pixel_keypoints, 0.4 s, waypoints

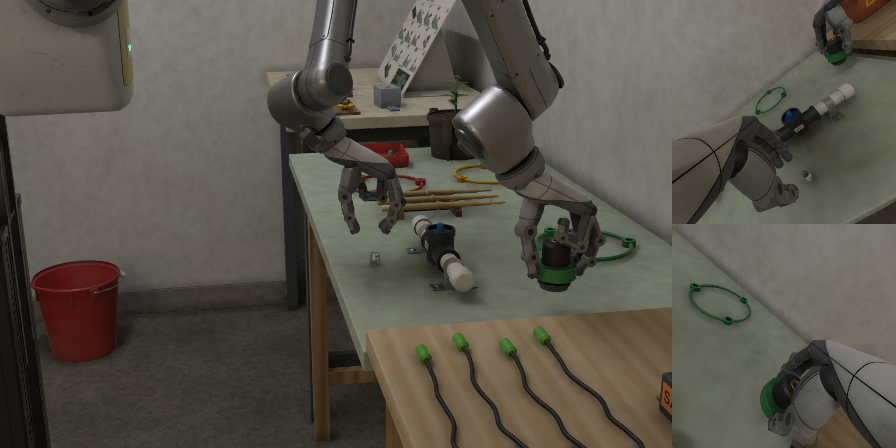R 301 56 1230, 3 95 30, 97 -10 22, 47, tips 13 19 134, 27 82 135, 7 82 135, -11 47 60. L 55 0 1443, 2 95 30, -99 7 -16, 32, tips 15 -27 135, 26 -75 135, 7 -75 135, -11 -44 71. Camera 500, -2 -95 -30

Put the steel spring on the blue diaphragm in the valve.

R720433500699562501734556499t509553477i496471492m499472490r500499500 L536422498523532498551529498t500500500i500500500m500500500r500500500
